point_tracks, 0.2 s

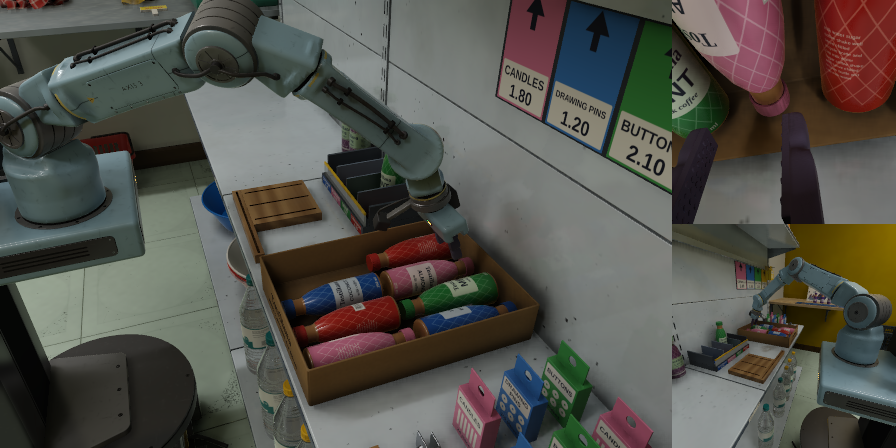R 191 25 960, 33 72 61, -34 -50 79, 42. Camera 641, -1 -84 -54
0: (426.0, 185.7, 0.887)
1: (450.3, 246.2, 0.935)
2: (433.1, 228.2, 0.984)

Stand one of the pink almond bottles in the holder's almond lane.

0: (434.3, 192.9, 0.903)
1: (457.7, 252.0, 0.951)
2: (440.4, 234.0, 1.000)
